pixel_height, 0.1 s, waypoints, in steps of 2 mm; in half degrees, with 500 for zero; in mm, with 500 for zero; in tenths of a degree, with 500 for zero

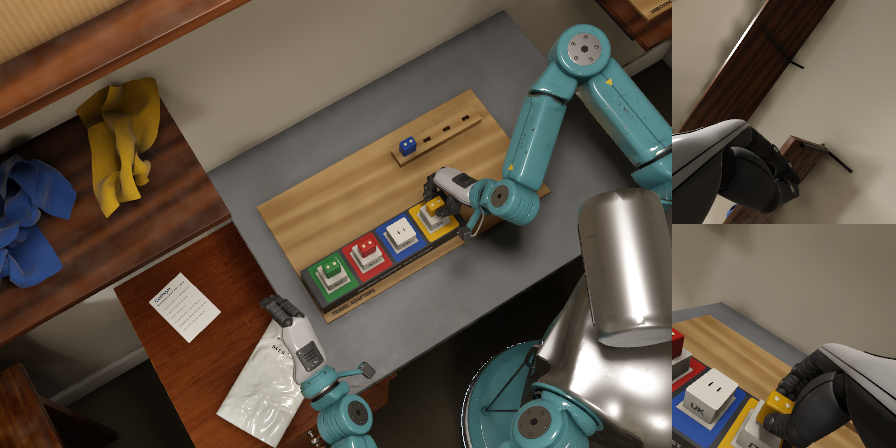R 131 1452 635, -27 96 -4, -51 -11 85, 15, tips 15 31 124, 20 61 125, 5 61 125. L -163 1277 383, -60 37 71, 14 92 -37, 0, tips 14 -41 123, 21 -51 125, 4 -50 125. Base. Camera 2421, -4 92 38, 100 4 0

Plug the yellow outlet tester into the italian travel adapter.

R434207476501501500485t506547472i499467482m500482492 L271303572501500500500t501497500i499503499m500500500 B500500500
